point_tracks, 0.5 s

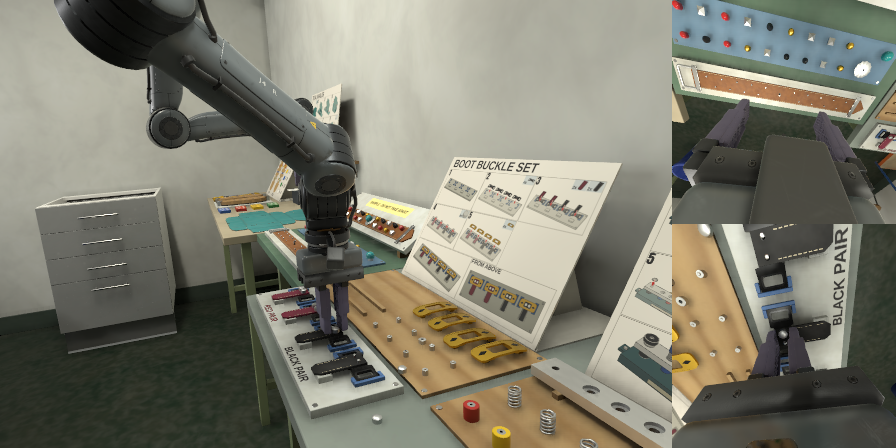R -4 158 693, 7 98 20, -95 13 -30, 17. L -94 -122 1285, 7 98 20, 33 16 -93, 94. Base. Camera 1130, -7 -98 -20
0: (327.5, 249.3, 0.669)
1: (343.5, 319.1, 0.699)
2: (321.8, 323.5, 0.688)
10: (300.1, 141.3, 1.261)
11: (308.6, 183.7, 1.232)
12: (298.7, 180.8, 1.338)
base: (0.000, 0.000, 0.000)

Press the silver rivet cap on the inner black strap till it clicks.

0: (333.6, 243.5, 0.672)
1: (349.2, 313.3, 0.702)
2: (327.8, 317.6, 0.691)
